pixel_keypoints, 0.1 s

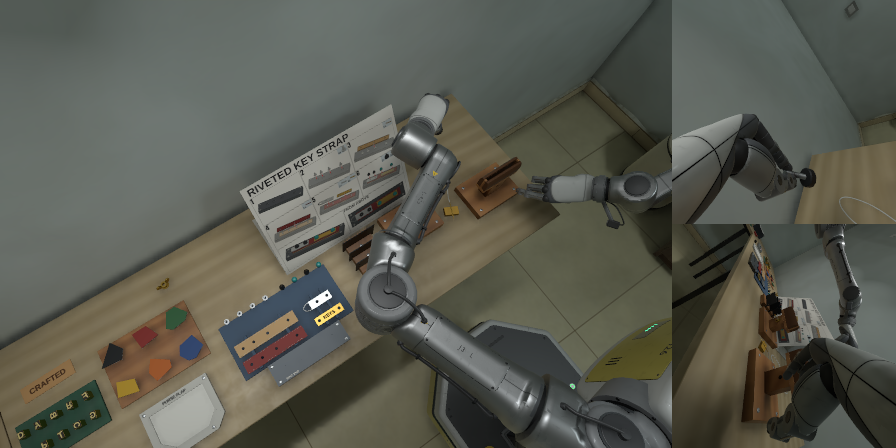R 526 -89 1150, -29 -16 94, -96 4 -29, 39, tips 12 13 134, 16 88 135, 6 47 80, -11 44 71. L 250 -261 1096, 17 -1 99, -37 93 7, 0, tips 16 -36 135, 18 -55 135, 7 -48 69, -11 -45 61. Base. Camera 1135, 0 -36 -93

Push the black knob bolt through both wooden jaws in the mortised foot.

R733444487706447490688443491t500500500i500500500m500500500r500500499 L602339466604357468609341463t501490497i501504499m500501500r500500501 B500500500
